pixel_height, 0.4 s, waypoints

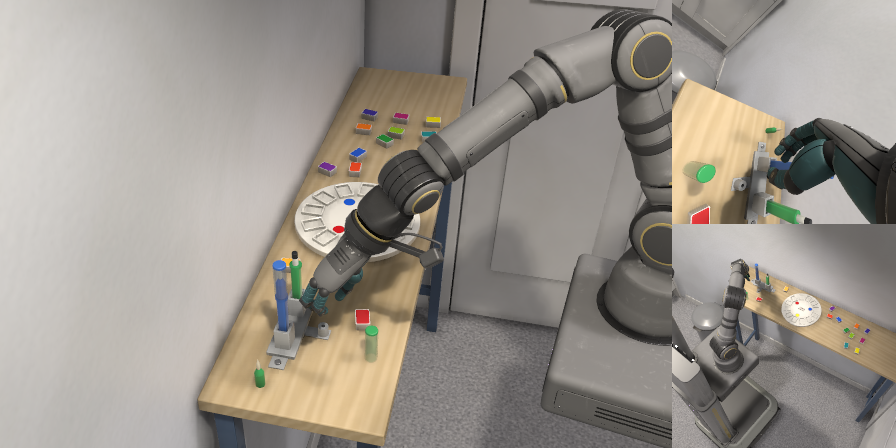R -13 717 751, -10 93 35, -82 12 -55, 17, tips 13 26 103, 19 56 105, 6 56 104. Base. Camera 837, -1 61 79, 100 1 0

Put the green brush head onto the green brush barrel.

R270332083473556502508t500494502i500502501m500502501 B500500500
